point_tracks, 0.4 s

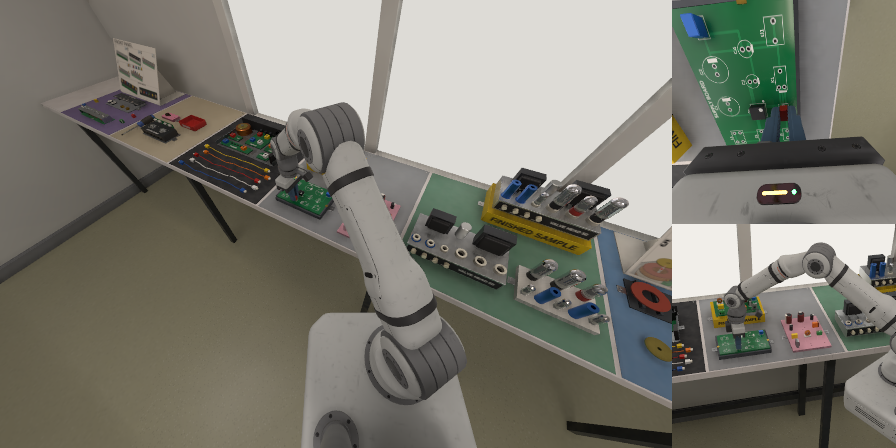R -164 -110 886, 0 59 80, -49 70 -52, 10. Base. Head 0 53. Camera 683, 0 -60 -80
0: (288.5, 171.5, 0.790)
1: (295.7, 192.7, 0.894)
2: (291.2, 197.6, 0.878)
base: (0.000, 0.000, 0.000)
head: (0.000, 0.924)

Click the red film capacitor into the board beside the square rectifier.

0: (289.6, 176.4, 0.809)
1: (296.0, 197.6, 0.910)
2: (293.1, 200.8, 0.900)
